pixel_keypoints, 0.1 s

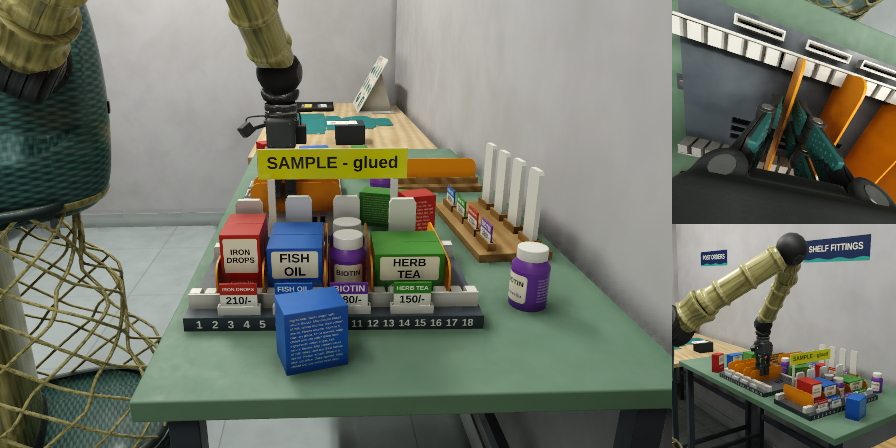R -107 -74 1154, 0 94 33, -3 -33 94, 16. Base. Camera 384, -1 -94 -33

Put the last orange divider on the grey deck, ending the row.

R445346495447438495448431495 B500500500
